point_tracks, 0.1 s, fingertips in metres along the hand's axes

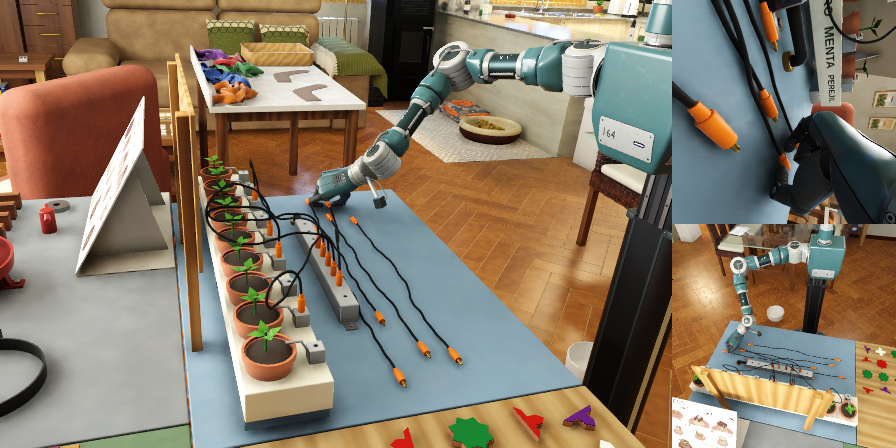R -25 -49 1555, -20 44 87, -96 6 -26, 10, tips 17 29 106, 18 65 107, 6 43 74, -10 40 66, -22 39 60. Base. Camera 1414, 5 -91 -42
0: (334.6, 182.3, 1.450)
1: (330.9, 204.5, 1.558)
2: (320.2, 205.1, 1.551)
3 thumb: (0.017, 0.029, 0.106)
4 index: (0.018, 0.065, 0.107)
5 middle: (0.006, 0.043, 0.074)
6 ring: (-0.010, 0.040, 0.066)
7 little: (-0.022, 0.039, 0.060)
base: (0.000, 0.000, 0.000)

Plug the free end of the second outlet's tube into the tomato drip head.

0: (334.9, 183.7, 1.451)
1: (330.1, 205.8, 1.559)
2: (321.8, 206.3, 1.553)
3 thumb: (0.018, 0.034, 0.107)
4 index: (0.019, 0.061, 0.108)
5 middle: (0.006, 0.044, 0.074)
6 ring: (-0.010, 0.041, 0.065)
7 little: (-0.021, 0.039, 0.060)
